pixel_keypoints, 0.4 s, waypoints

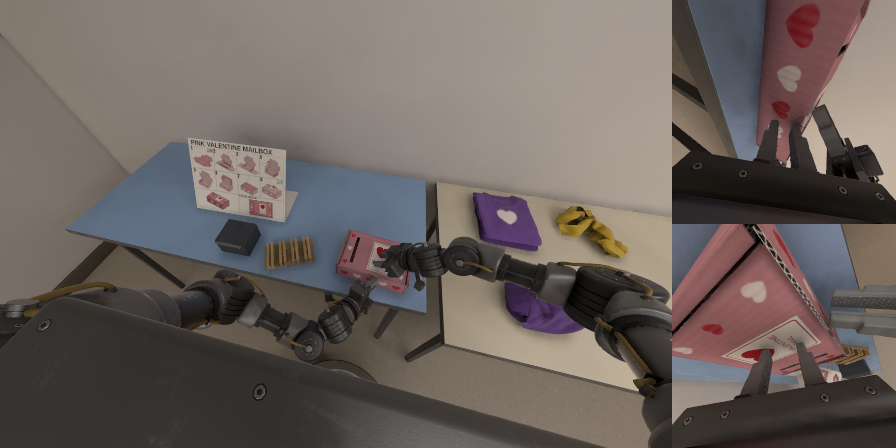R 152 121 772, -45 13 88, -69 58 -44, 35. L 122 200 750, 60 -31 74, 14 -87 -47, 16. Base. Camera 774, 0 -61 -79

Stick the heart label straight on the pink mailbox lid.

R567557497546551494538563499 L516618502537580499534595505 B500500500
